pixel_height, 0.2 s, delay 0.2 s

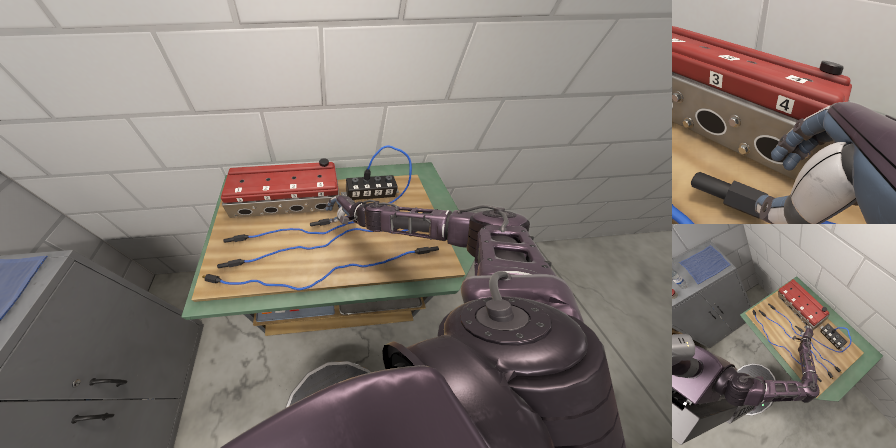R -18 575 485, -56 82 11, -19 -26 95, 31, tips 12 18 104, 19 61 106, 5 61 105, -9 34 55, -18 32 50. Base. Head -25 52. Camera 645, 0 79 61, 100 0 0

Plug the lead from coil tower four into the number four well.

R327216057499494505501t500499500i500500500m500500500r500500500l501500499 B500500500
